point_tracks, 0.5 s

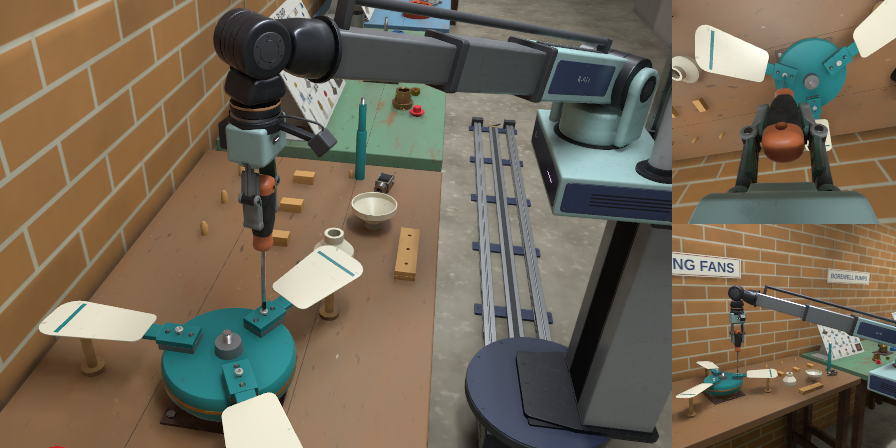R -103 -19 841, -2 84 54, -34 50 -80, 35. Base. Camera 1601, 2 -84 -54
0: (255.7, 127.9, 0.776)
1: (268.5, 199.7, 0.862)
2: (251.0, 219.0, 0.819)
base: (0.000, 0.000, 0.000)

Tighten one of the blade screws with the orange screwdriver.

0: (252.8, 127.3, 0.778)
1: (246.0, 202.9, 0.854)
2: (269.7, 213.9, 0.831)
